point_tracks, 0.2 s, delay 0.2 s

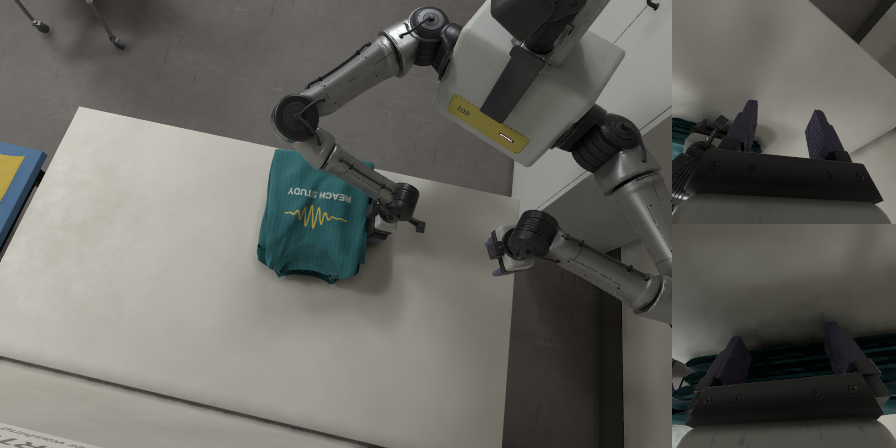R 109 -6 1192, -31 28 91, -14 93 -34, 92. L 381 79 983, -3 34 94, 13 93 -33, 60. Base. Camera 1138, 3 -34 -94
0: (391.6, 207.7, 1.083)
1: (375.7, 203.1, 1.211)
2: (371.2, 239.5, 1.173)
10: (520.4, 241.4, 0.870)
11: (501.8, 273.3, 0.969)
12: (493.0, 240.3, 0.996)
base: (0.000, 0.000, 0.000)

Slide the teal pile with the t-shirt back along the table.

0: (386.0, 206.9, 1.083)
1: (370.6, 202.3, 1.211)
2: (365.9, 238.7, 1.173)
10: (520.3, 241.3, 0.870)
11: (501.7, 273.2, 0.969)
12: (492.9, 240.2, 0.996)
